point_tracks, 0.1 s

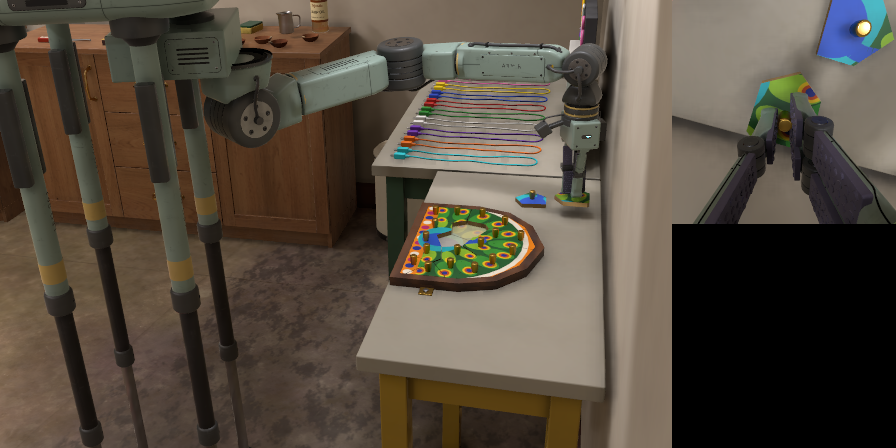R 474 -73 1568, 6 90 44, -3 -44 90, 10. Base. Camera 707, -5 -90 -44
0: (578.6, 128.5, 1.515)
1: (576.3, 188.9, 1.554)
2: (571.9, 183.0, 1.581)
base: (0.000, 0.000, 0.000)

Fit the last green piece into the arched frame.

0: (563.0, 123.8, 1.498)
1: (559.4, 184.0, 1.542)
2: (557.3, 180.0, 1.559)
